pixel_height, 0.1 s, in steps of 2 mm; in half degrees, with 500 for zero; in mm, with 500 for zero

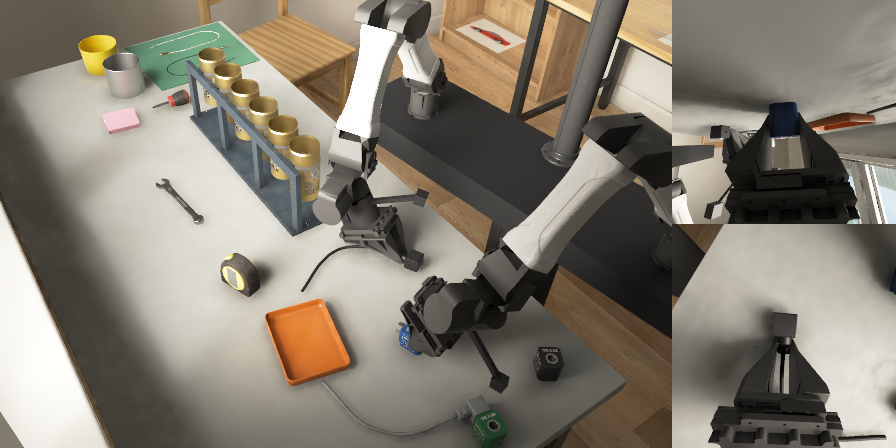R 139 919 866, 39 89 -22, -49 0 -87, 17. L 156 914 666, -56 70 44, -62 0 -79, 36. Camera 1696, 1 69 72, 100 -1 0

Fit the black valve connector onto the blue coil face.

R401253389502500499490 L419338391500500500490
